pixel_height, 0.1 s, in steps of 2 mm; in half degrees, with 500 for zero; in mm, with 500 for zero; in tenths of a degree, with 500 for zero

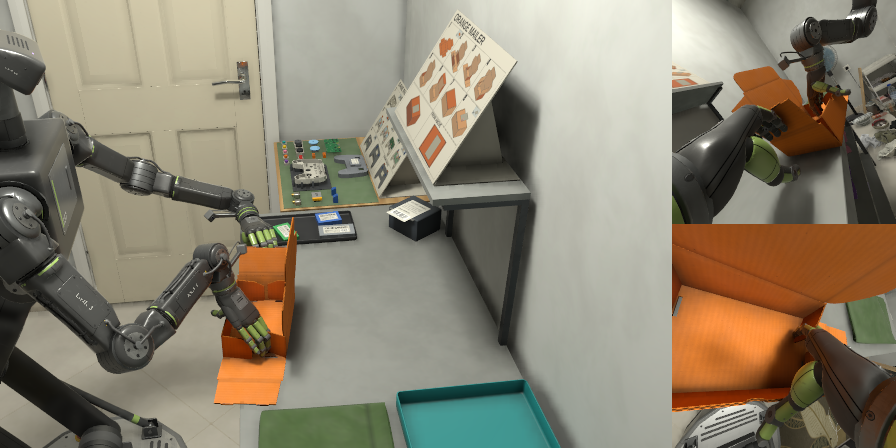R -246 1066 1253, -24 96 13, 84 27 -46, 96, tips 18 -34 108, 18 126 109, 5 126 111, -13 129 106, -30 124 85. L -220 1017 1489, 24 73 -64, -30 68 67, 57, tips 15 -11 124, 21 -84 126, 4 -83 125, -12 -83 122, -27 -85 109. Base. Camera 1850, -1 52 86, 100 1 0

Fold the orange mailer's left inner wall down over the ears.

R238336387499500504499t497501500i487489503m511506497r500499500l500500499 L259259414506497502492t500492500i500502500m500502500r500501500l500501500
